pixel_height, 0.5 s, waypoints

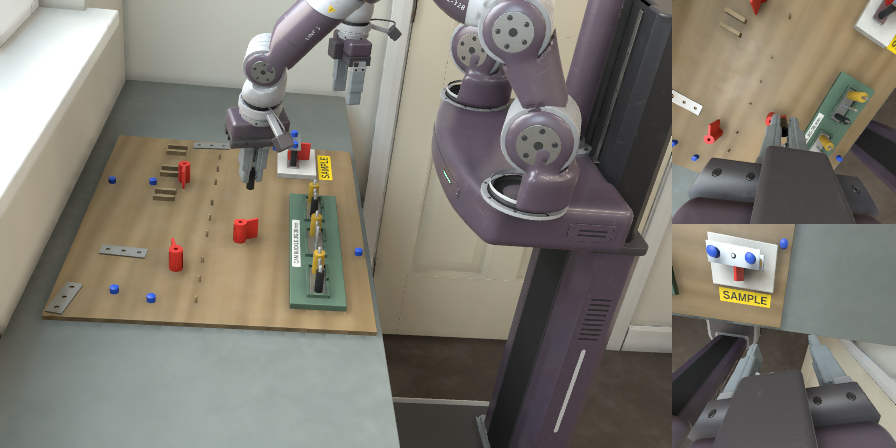R 87 614 1557, 0 100 -1, -38 1 93, 68. L -80 629 1184, -8 98 20, 94 0 34, 12. Base. Camera 759, 5 52 85, 99 -11 0

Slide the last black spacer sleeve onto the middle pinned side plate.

R345091145500500500500 L319190133500533499488 B500500500
